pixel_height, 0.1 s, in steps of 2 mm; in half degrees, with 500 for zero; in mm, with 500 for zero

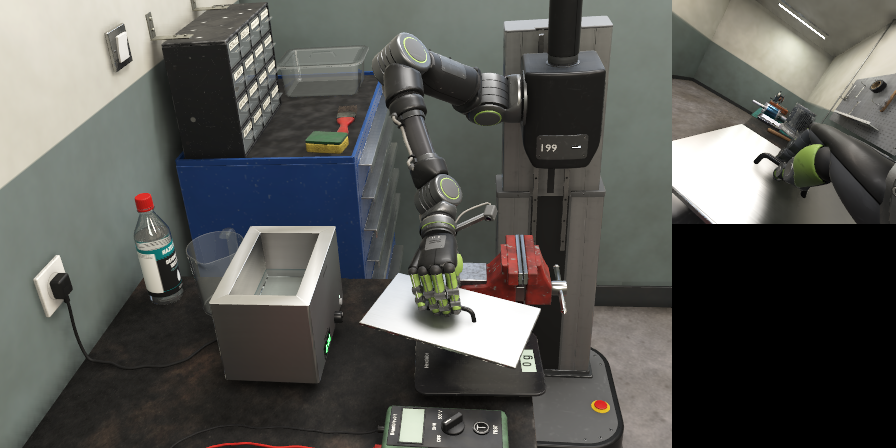R 127 715 994, 9 88 -47, -31 -42 -85, 0, tips 16 44 113, 25 62 112, 5 54 114, -11 54 111, -28 77 99. Camera 1668, -5 48 88, 100 9 0

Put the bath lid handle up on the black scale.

R453327455499488500500t503517493i500494498m500493497r500497499l500499500
